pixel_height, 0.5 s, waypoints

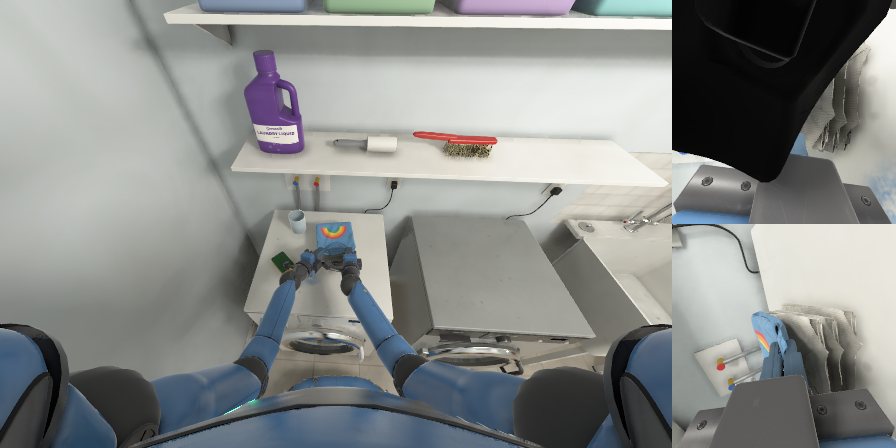R 55 821 521, 1 45 89, -1 89 -45, 7. L -64 821 520, 43 40 81, -1 90 -44, 6. Base. Camera 912, 0 77 63, 100 0 0

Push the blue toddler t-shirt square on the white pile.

R348252081501500500497 L320253080501500500497 B500500500
